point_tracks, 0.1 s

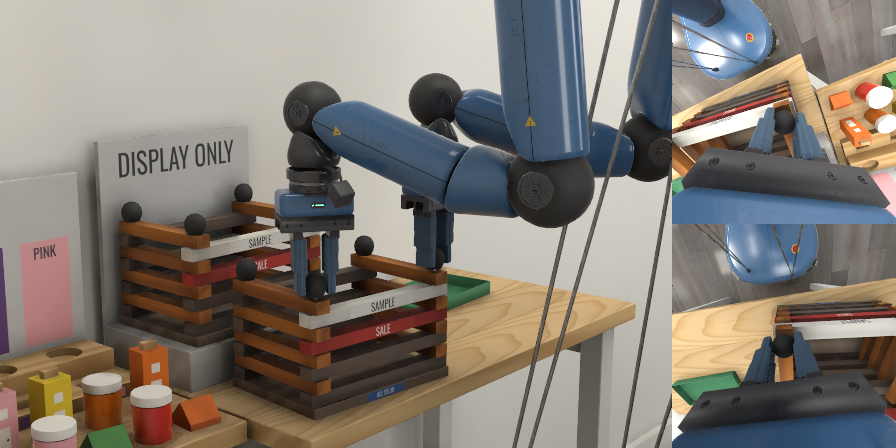R 140 46 1526, 1 98 20, -65 15 -74, 29. L -28 77 1378, 1 98 20, -97 5 -22, 28. Base. Camera 1323, -1 -98 -19
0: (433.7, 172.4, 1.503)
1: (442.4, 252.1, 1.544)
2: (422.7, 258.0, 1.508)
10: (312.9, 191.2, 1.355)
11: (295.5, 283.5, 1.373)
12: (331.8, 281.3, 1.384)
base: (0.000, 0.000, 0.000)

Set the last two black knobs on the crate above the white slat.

0: (433.5, 173.9, 1.503)
1: (439.0, 255.9, 1.530)
2: (426.1, 257.2, 1.523)
10: (313.5, 192.8, 1.356)
11: (307.1, 283.4, 1.383)
12: (321.9, 284.4, 1.377)
